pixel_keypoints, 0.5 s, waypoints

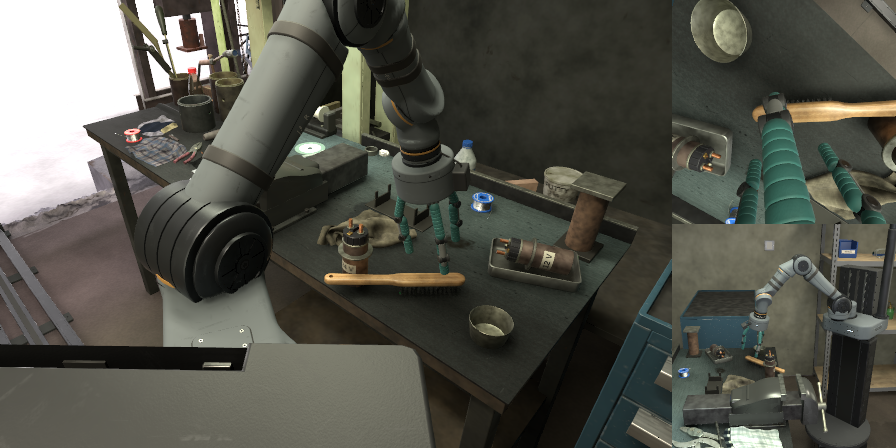R 186 49 849, 24 79 57, -79 50 -36, 88. Base. Camera 599, -1 -84 -54

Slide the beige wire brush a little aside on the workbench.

R570468498601525495556567502 B500500500
